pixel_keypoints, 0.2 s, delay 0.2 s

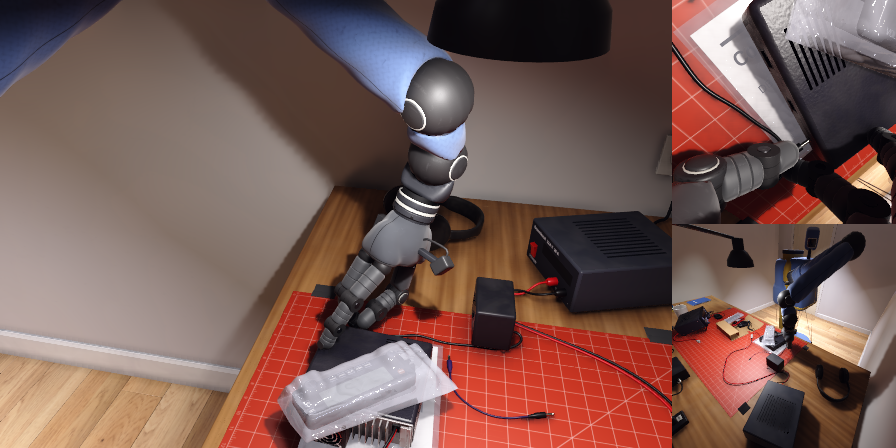R 43 143 828, -34 88 34, -71 -1 -71, 23, tips 0 1 169, 15 86 180, -15 7 172. Camera 571, 0 -87 -50

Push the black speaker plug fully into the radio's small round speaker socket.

R569549489535644492523646505t500525478i500481505m500481491
